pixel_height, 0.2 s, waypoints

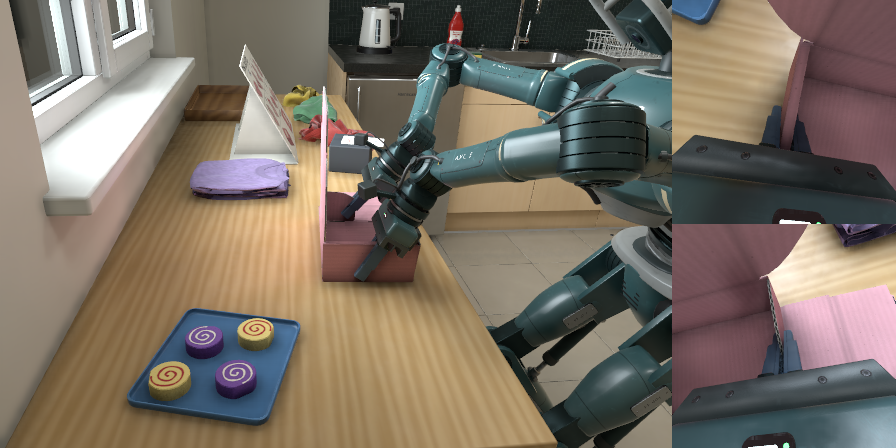R 43 461 1021, -63 77 -2, -4 -1 100, 2. L 62 465 782, -51 86 -6, -5 4 100, 10. Base. Camera 488, 2 43 90, 100 -4 0

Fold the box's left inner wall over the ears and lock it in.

R346212022499500498498 L360281000515496502490 B500500500
